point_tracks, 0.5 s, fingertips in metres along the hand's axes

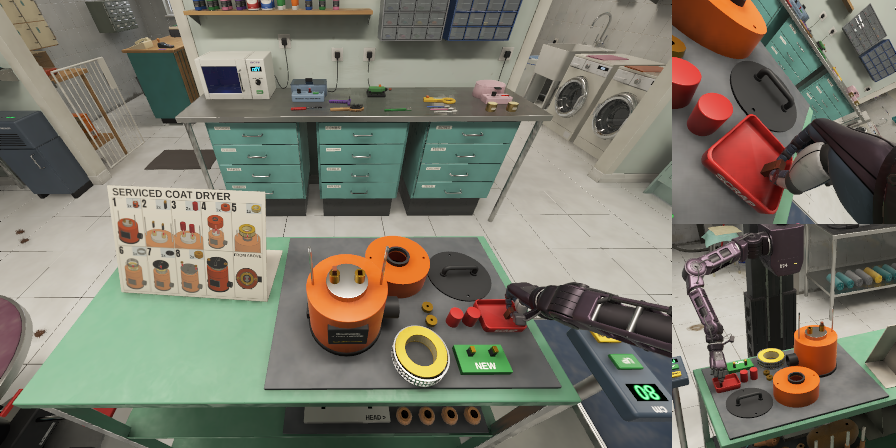R 437 215 670, 14 74 66, -1 -66 75, 3, tips 13 29 104, 13 50 105, 5 38 53, -9 36 47, -18 35 43. Base. Camera 654, 0 -75 -66
0: (526.3, 280.4, 0.591)
1: (512.9, 313.5, 0.661)
2: (508.4, 305.2, 0.678)
3 thumb: (0.013, 0.029, 0.104)
4 index: (0.013, 0.050, 0.105)
5 middle: (0.005, 0.038, 0.053)
6 ring: (-0.009, 0.036, 0.047)
7 little: (-0.018, 0.035, 0.043)
base: (0.000, 0.000, 0.000)

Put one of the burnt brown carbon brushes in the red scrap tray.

0: (525.8, 280.7, 0.592)
1: (513.8, 315.7, 0.659)
2: (507.0, 303.4, 0.684)
3 thumb: (0.013, 0.021, 0.105)
4 index: (0.012, 0.058, 0.106)
5 middle: (0.005, 0.038, 0.057)
6 ring: (-0.009, 0.034, 0.052)
7 little: (-0.018, 0.034, 0.046)
